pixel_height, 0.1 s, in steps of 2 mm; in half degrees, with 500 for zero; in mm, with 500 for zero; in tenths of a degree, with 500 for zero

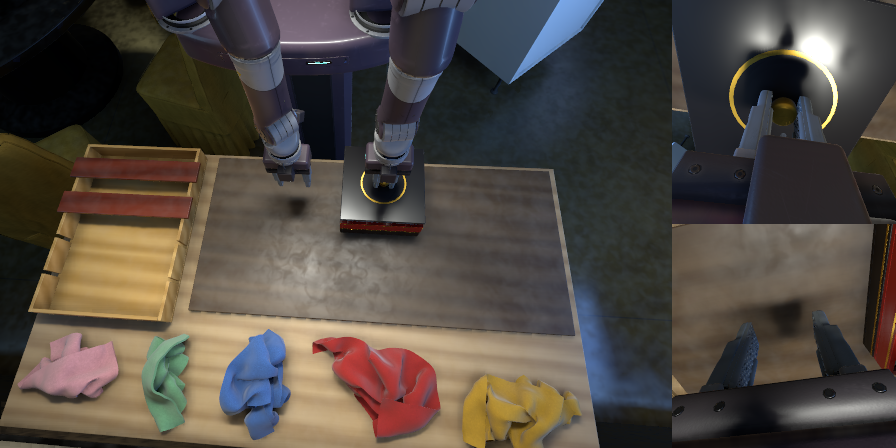R -125 738 383, 0 100 1, 100 0 -7, 55. L 88 723 368, 0 100 0, -100 0 7, 25. Base. Camera 1645, -3 94 34, 100 3 0

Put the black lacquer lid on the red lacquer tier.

R293178454 L383180461500500500475 B500500500
